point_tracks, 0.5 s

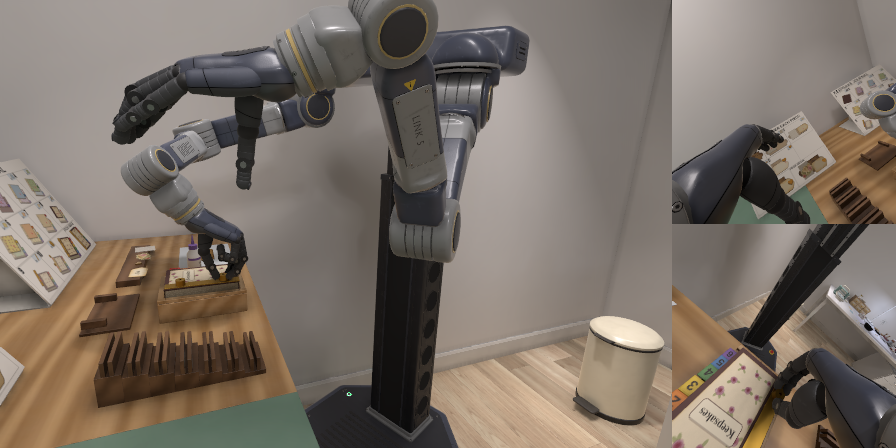R -225 96 756, -3 97 25, 89 -9 44, 9, tips 15 33 124, 24 58 125, 6 57 125, -10 40 61, -21 40 55. L -151 -73 397, -48 79 38, 87 40 27, 96, tips 15 12 123, 21 -106 124, 4 -106 125, -13 -107 122, -28 -104 102. Base. Camera 371, 2 -97 -25
0: (219.2, 212.6, 0.725)
1: (214.6, 272.2, 0.749)
2: (229.6, 270.1, 0.762)
3: (0.015, 0.033, 0.124)
4: (0.024, 0.058, 0.125)
5: (0.006, 0.057, 0.125)
6: (-0.010, 0.040, 0.061)
7: (-0.021, 0.040, 0.055)
10: (234.5, 42.7, 0.351)
11: (243.0, 177.6, 0.413)
12: (134.7, 127.6, 0.381)
13: (0.015, 0.012, 0.123)
14: (0.021, -0.106, 0.124)
15: (0.004, -0.106, 0.125)
16: (-0.013, -0.107, 0.122)
17: (-0.028, -0.104, 0.102)
base: (0.000, 0.000, 0.000)

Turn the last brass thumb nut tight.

0: (218.4, 212.1, 0.726)
1: (218.5, 269.4, 0.762)
2: (224.8, 271.8, 0.751)
3: (0.017, 0.050, 0.119)
4: (0.022, 0.050, 0.122)
5: (0.006, 0.050, 0.122)
6: (-0.010, 0.042, 0.057)
7: (-0.021, 0.040, 0.052)
10: (233.5, 42.3, 0.352)
11: (242.3, 177.1, 0.414)
12: (134.1, 127.3, 0.382)
